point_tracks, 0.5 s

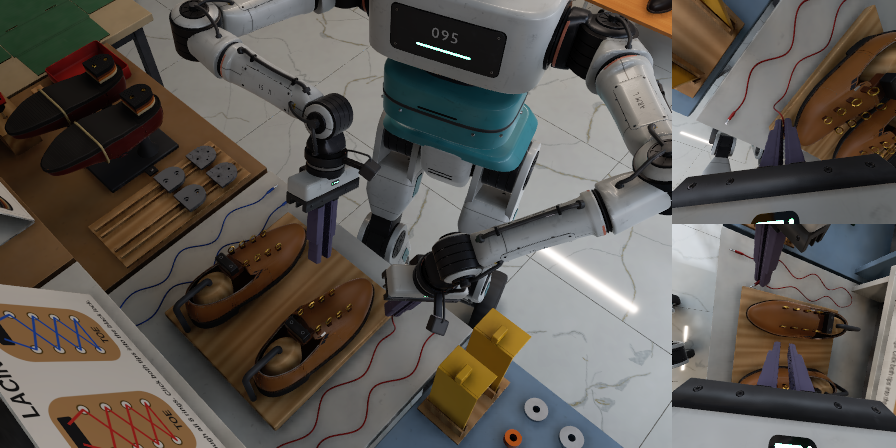R -29 50 1085, -7 84 54, -67 36 -64, 15. L 105 153 1105, -27 40 87, -96 -7 -27, 4. Base. Camera 1071, -4 -57 -82
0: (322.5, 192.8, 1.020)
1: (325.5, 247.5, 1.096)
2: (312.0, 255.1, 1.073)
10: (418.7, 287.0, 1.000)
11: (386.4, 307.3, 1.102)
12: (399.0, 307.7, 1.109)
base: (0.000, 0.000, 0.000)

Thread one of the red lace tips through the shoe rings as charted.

0: (345.3, 220.3, 1.013)
1: (342.1, 270.5, 1.095)
2: (329.0, 278.6, 1.072)
10: (417.5, 299.6, 0.995)
11: (373.6, 321.7, 1.083)
12: (381.3, 317.2, 1.095)
